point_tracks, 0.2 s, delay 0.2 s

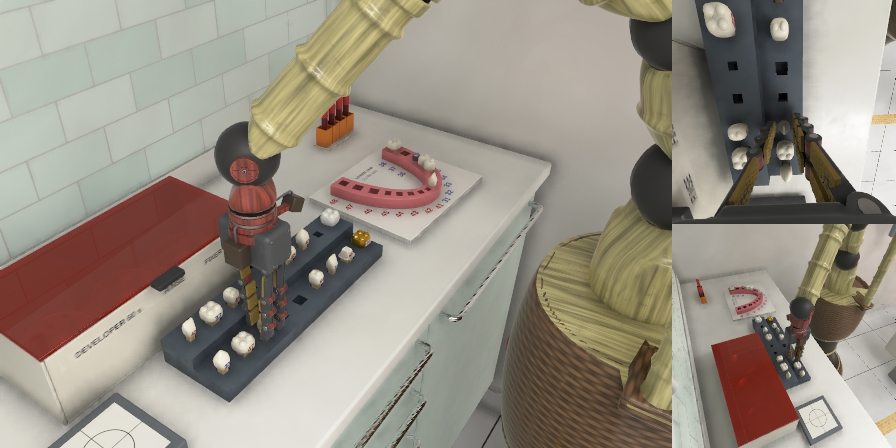R -111 140 929, 0 82 58, 82 34 -47, 28. Camera 710, 0 -82 -58
0: (255.7, 253.1, 0.860)
1: (249.3, 309.5, 0.940)
2: (273.4, 322.4, 0.918)

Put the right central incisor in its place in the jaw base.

0: (256.8, 255.6, 0.863)
1: (249.7, 311.7, 0.943)
2: (273.7, 324.7, 0.921)
